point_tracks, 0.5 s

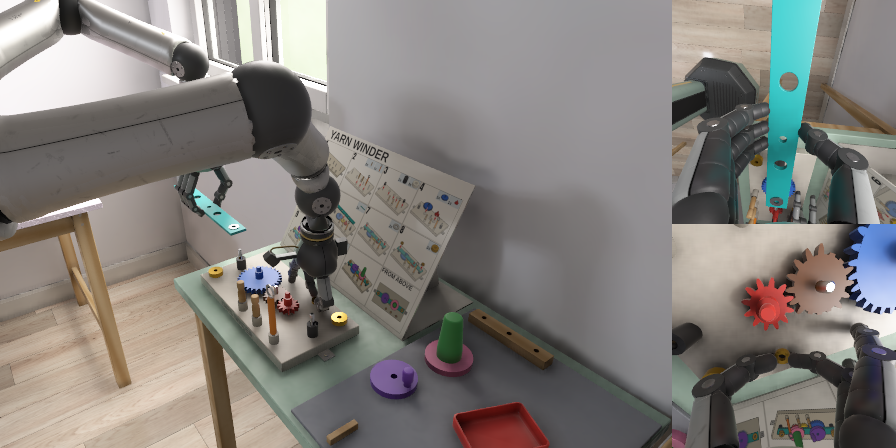R -38 146 995, -3 83 55, -37 -52 77, 11, tips 0 -16 130, 23 80 144, 0 12 131, -23 78 145. L -292 -46 1167, -4 89 44, 80 -24 55, 30, tips 0 24 145, 23 -23 146, 0 -23 146, -23 -24 146. Base. Camera 1422, -1 -88 -47
0: (315.8, 248.5, 0.929)
1: (317.7, 304.0, 0.983)
2: (312.3, 293.9, 1.007)
3: (0.000, -0.016, 0.130)
4: (0.023, 0.080, 0.144)
5: (0.000, 0.012, 0.131)
6: (-0.023, 0.078, 0.145)
10: (201.7, 151.8, 1.114)
11: (216.0, 200.2, 1.181)
12: (195.2, 205.0, 1.154)
13: (0.000, 0.024, 0.145)
14: (0.023, -0.023, 0.146)
15: (0.000, -0.023, 0.146)
16: (-0.023, -0.024, 0.146)
base: (0.000, 0.000, 0.000)

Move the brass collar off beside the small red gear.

0: (315.4, 243.5, 0.925)
1: (319.0, 302.3, 0.972)
2: (310.7, 287.0, 1.008)
3: (0.000, -0.025, 0.129)
4: (0.023, 0.093, 0.137)
5: (0.000, 0.022, 0.131)
6: (-0.023, 0.092, 0.138)
10: (201.7, 151.7, 1.114)
11: (212.9, 200.8, 1.177)
12: (198.3, 204.2, 1.158)
13: (0.000, 0.000, 0.135)
14: (0.023, -0.010, 0.142)
15: (0.000, -0.009, 0.141)
16: (-0.023, -0.009, 0.142)
